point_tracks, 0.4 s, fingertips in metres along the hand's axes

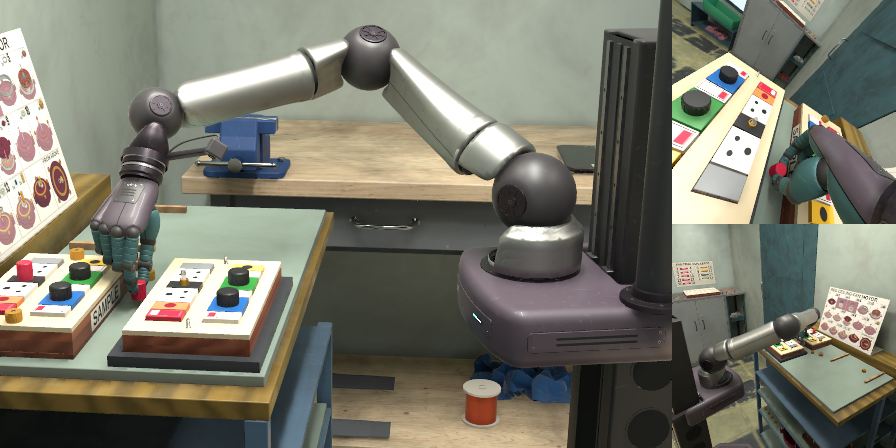R -269 77 1456, 0 96 29, -27 28 -92, 5, tips 15 34 124, 15 63 125, 7 44 67, -9 40 60, -21 40 54. Base. Camera 547, 0 -96 -29
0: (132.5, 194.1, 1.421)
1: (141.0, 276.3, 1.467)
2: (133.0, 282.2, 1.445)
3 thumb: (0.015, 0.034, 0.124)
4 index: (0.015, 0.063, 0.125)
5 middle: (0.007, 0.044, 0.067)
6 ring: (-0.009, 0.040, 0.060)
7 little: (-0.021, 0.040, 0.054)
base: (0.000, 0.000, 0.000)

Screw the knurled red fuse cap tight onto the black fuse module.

0: (155.0, 152.7, 1.380)
1: (164.1, 239.4, 1.423)
2: (154.2, 243.3, 1.406)
3 thumb: (0.017, 0.047, 0.120)
4 index: (0.017, 0.050, 0.121)
5 middle: (0.007, 0.044, 0.063)
6 ring: (-0.010, 0.040, 0.057)
7 little: (-0.021, 0.040, 0.052)
